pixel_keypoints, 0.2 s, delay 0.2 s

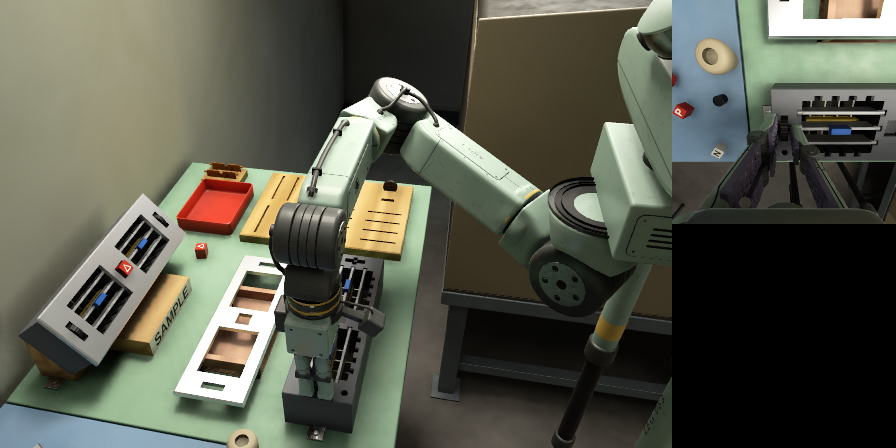R -24 209 777, 1 80 61, 21 -59 78, 14. Base. Camera 706, -2 -80 -61

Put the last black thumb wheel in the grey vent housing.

R485590517484703514490670518 B500500500
